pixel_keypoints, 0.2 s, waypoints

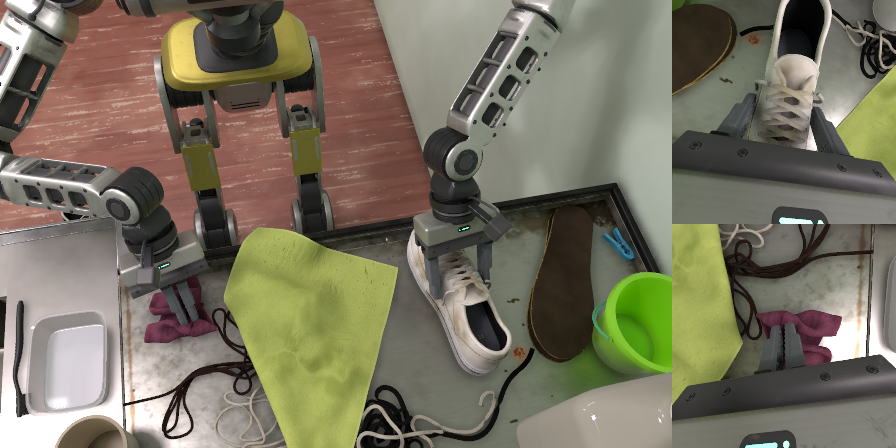R -224 135 861, 20 82 53, -90 37 -23, 5. L 185 87 857, 15 86 49, -95 26 -17, 69. Camera 1741, 4 -45 -89

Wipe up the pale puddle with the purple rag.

R323522512361610513342622512 L618482500598597501645575499
